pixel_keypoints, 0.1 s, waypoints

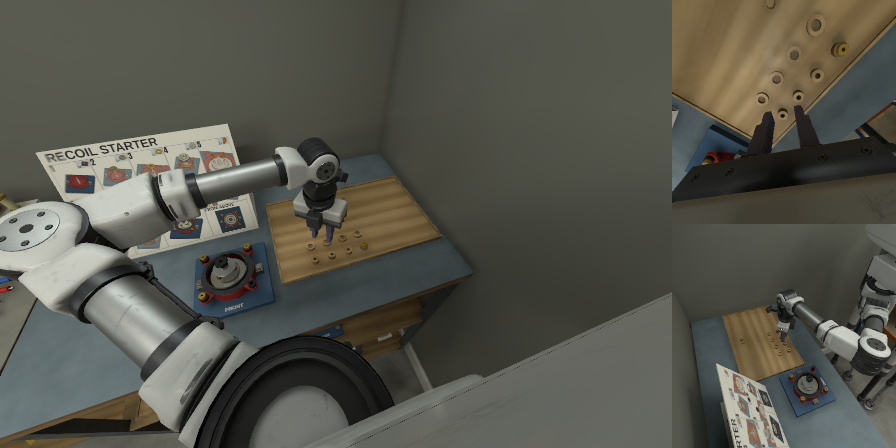R -35 28 605, 0 64 77, 94 27 -22, 29. Base. Camera 573, 0 -65 -76

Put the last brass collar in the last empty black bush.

R524467544511511537528518539 B500500500
